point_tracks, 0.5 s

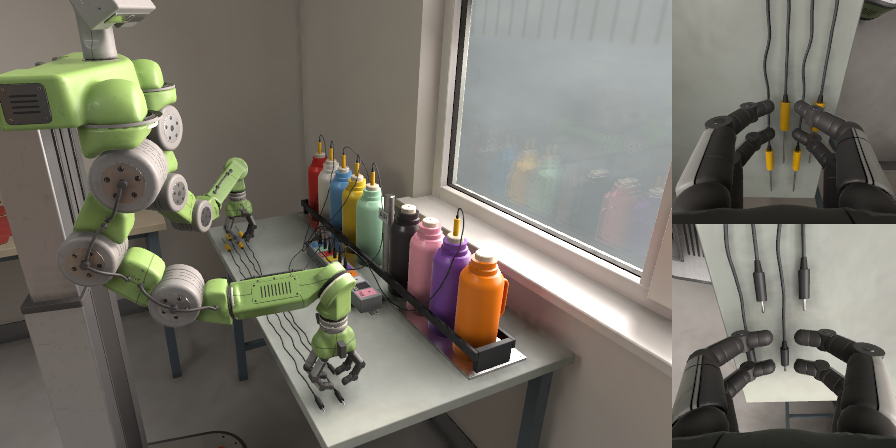R -4 355 1114, 1 92 40, 91 -17 37, 20, tips 19 -18 130, 18 18 130, -18 18 131, -18 -18 131. L -343 48 1796, 1 92 40, -91 17 -37, 21, tips 19 18 147, 18 -19 147, -18 -18 146, -18 18 146. Base. Camera 791, -1 -92 -39
0: (332.6, 336.6, 1.067)
1: (324.9, 383.3, 1.107)
2: (341.3, 378.2, 1.122)
3: (0.019, -0.018, 0.130)
4: (0.018, 0.018, 0.130)
5: (-0.018, 0.018, 0.131)
6: (-0.018, -0.018, 0.131)
10: (237.2, 205.4, 1.748)
11: (234.6, 237.3, 1.788)
12: (245.7, 235.2, 1.804)
13: (0.019, 0.018, 0.147)
14: (0.018, -0.019, 0.147)
15: (-0.018, -0.018, 0.146)
16: (-0.018, 0.018, 0.146)
base: (0.000, 0.000, 0.000)

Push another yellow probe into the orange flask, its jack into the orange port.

0: (332.9, 344.5, 1.077)
1: (325.6, 390.7, 1.117)
2: (341.8, 385.6, 1.131)
4: (0.018, 0.019, 0.130)
10: (237.6, 211.4, 1.756)
11: (235.0, 243.0, 1.796)
12: (246.0, 240.9, 1.811)
13: (0.019, 0.019, 0.147)
14: (0.018, -0.018, 0.147)
